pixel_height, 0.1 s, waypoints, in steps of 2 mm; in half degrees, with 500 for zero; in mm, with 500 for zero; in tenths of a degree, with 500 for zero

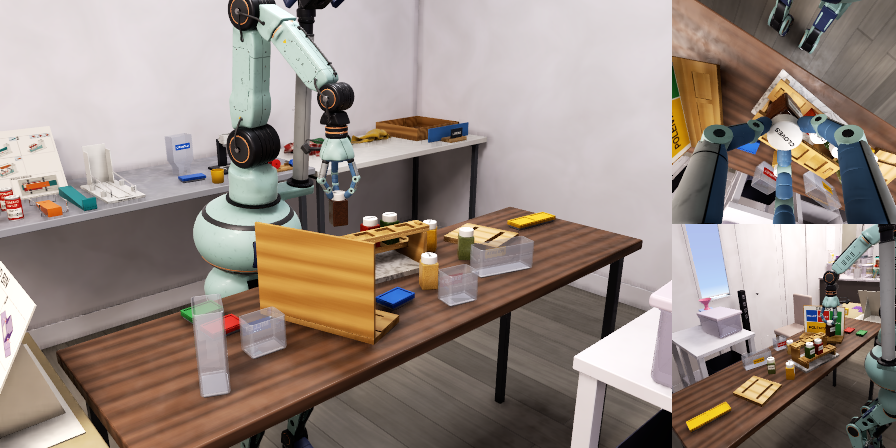R -5 436 1598, 0 100 -2, 78 1 63, 34, tips 0 -24 146, 22 13 146, -22 13 146. Base. Camera 1470, -1 31 95, 100 2 0

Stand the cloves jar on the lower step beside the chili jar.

R345198507501487499486t500514494i482490491m519489490 B500500500
